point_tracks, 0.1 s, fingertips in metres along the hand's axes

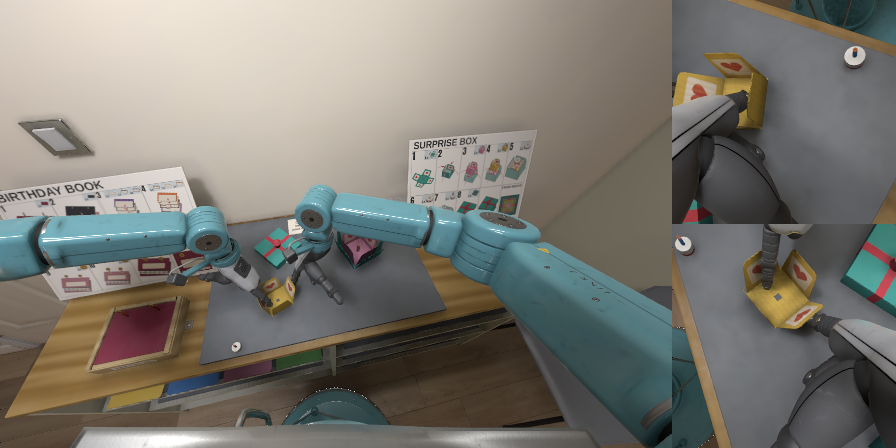R -34 164 515, 36 92 18, -58 7 81, 96, tips 17 -31 114, 29 145 95, 5 41 64. L -259 165 568, -55 48 69, -82 -47 -33, 96, tips 17 30 115, 26 -143 97, 5 -40 64. Base. Head 0 50. Camera 594, 0 -64 -77
0: (299.9, 247.3, 0.494)
1: (334.7, 299.2, 0.468)
2: (308.0, 289.8, 0.563)
3 thumb: (0.017, -0.031, 0.114)
4 index: (0.029, 0.145, 0.095)
5 middle: (0.005, 0.041, 0.064)
10: (245.8, 272.3, 0.486)
11: (209.8, 279.1, 0.549)
12: (254.3, 296.1, 0.587)
13 thumb: (0.017, 0.030, 0.115)
14 index: (0.026, -0.143, 0.097)
15 middle: (0.005, -0.040, 0.064)
base: (0.000, 0.000, 0.000)
head: (0.001, 0.881)

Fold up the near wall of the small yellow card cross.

0: (292.3, 249.8, 0.486)
1: (327.4, 302.8, 0.460)
2: (301.6, 292.8, 0.553)
3 thumb: (0.017, -0.032, 0.114)
4 index: (0.026, 0.146, 0.093)
5 middle: (0.005, 0.041, 0.063)
10: (246.8, 273.0, 0.488)
11: (210.0, 279.4, 0.550)
12: (254.2, 296.3, 0.590)
13 thumb: (0.018, 0.032, 0.114)
